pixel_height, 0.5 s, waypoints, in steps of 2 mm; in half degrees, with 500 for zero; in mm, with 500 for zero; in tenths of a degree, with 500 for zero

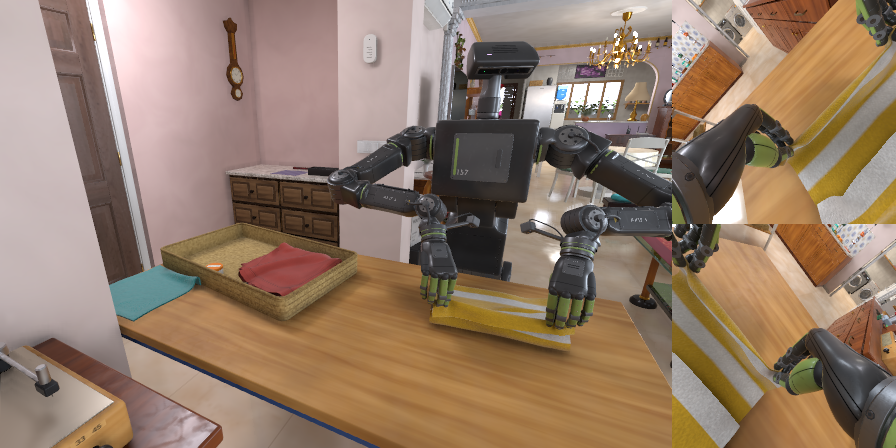R 246 416 694, -1 100 -2, -3 -2 -100, 1, tips 16 36 125, 22 52 126, 5 51 126, -13 47 122, -28 49 109. L 463 418 614, 0 100 -2, 60 1 80, 1, tips 14 -39 125, 22 -55 127, 5 -55 127, -12 -47 122, -28 -49 109. Base. Camera 1295, 0 31 95, 100 1 0

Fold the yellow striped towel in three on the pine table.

R443289448500499499499t503534484i497479491m500490495r500500500l500500500 L552309445500500500499t505465484i498520491m500512494r500500500l500500500 B500500500
